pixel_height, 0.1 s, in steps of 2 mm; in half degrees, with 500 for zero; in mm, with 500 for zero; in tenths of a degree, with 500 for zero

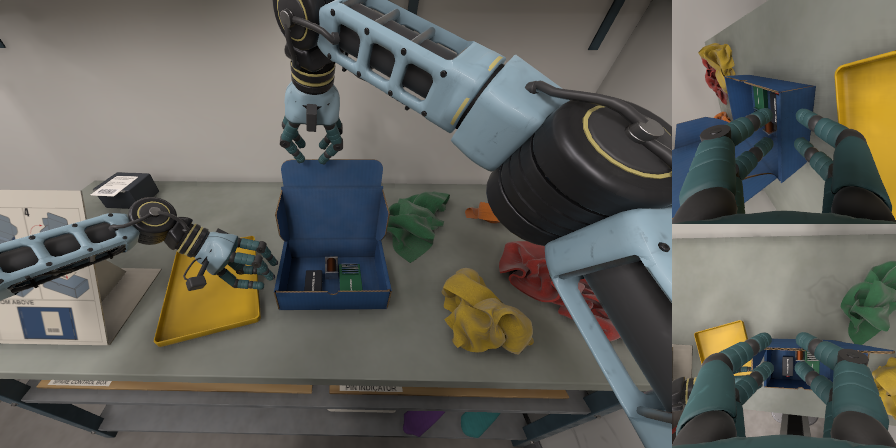R -45 204 452, -9 92 37, 100 8 4, 24, tips 18 -20 131, 19 20 131, -19 20 131, -19 -20 131. L -149 424 336, 77 64 1, -64 77 0, 23, tips 18 20 131, 19 -20 131, -19 -20 131, -19 20 131. Base. Camera 1328, 0 65 76, 100 0 0

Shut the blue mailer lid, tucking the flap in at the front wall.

R312149562500500500499t500501500i500501500m500500500r500500500 L265272453500500500501t500500500i500499500m500500500r500500499 B500500500
